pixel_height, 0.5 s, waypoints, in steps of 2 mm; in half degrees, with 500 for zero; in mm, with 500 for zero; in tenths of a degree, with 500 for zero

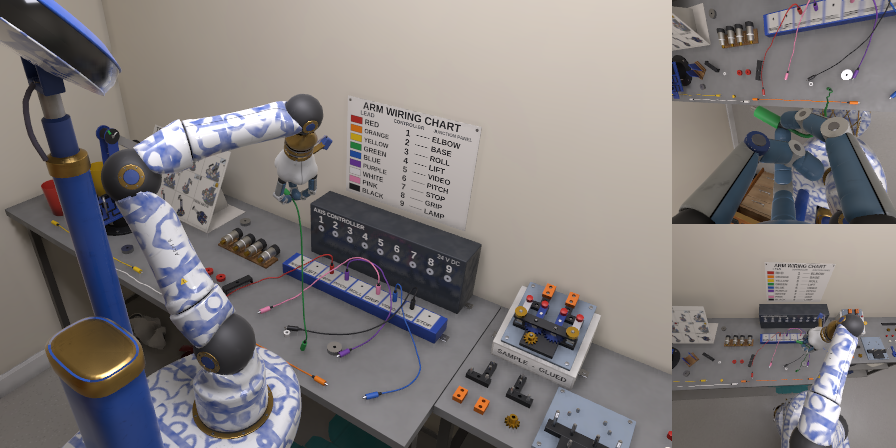R -94 584 1052, -15 91 38, 30 41 -86, 15, tips 0 28 101, 8 0 143, -9 4 143. Base. Camera 1841, 0 53 85, 100 -1 0

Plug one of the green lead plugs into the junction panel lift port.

R289204617496488497485t500500500i489503496m514495491 B500500500
